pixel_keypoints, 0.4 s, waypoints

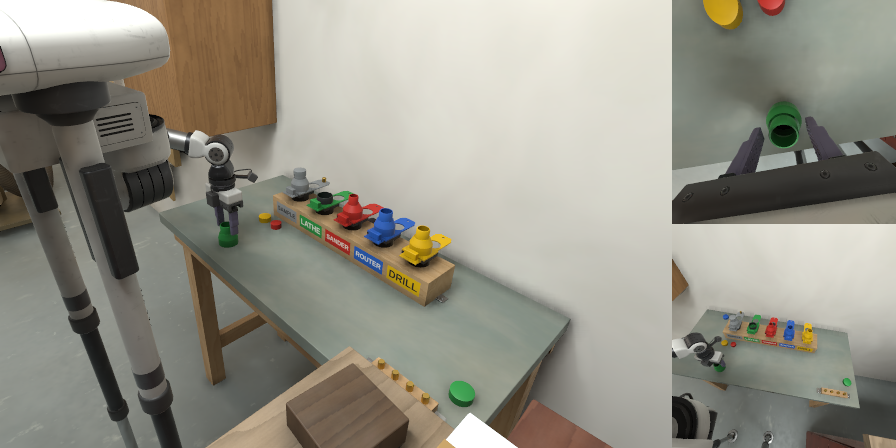R -306 5 1159, -3 87 49, 71 37 -60, 58. Base. Camera 640, 3 -87 -49

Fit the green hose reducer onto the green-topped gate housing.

R387446502387499493396508511 B500500500
